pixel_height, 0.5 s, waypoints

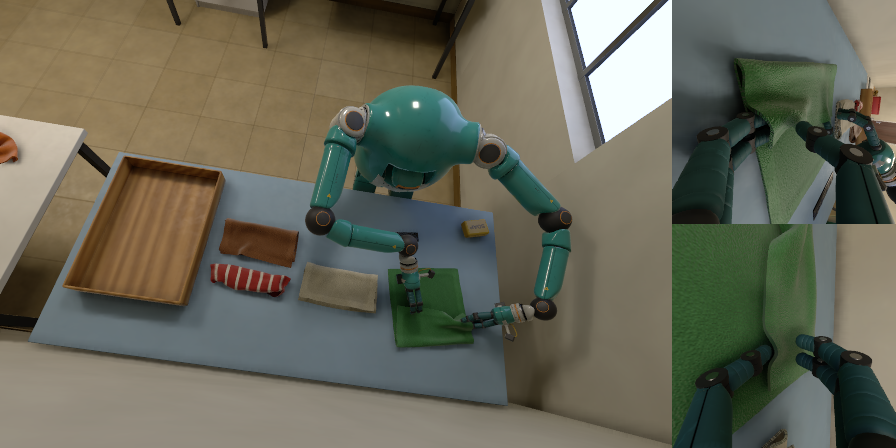R 383 1080 138, 23 63 -74, -2 -76 -65, 26, tips 0 -22 146, 12 21 146, -12 21 147. L 574 1079 88, -77 63 -12, -64 -76 14, 25, tips 0 22 146, 12 -21 147, -12 -21 147. Base. Camera 1117, 9 92 38, 99 -10 0

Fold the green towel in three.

R412299040500500500505t500496500i500504500m500504500 L476321040500500500506t500504500i500496500m500496500 B500500500
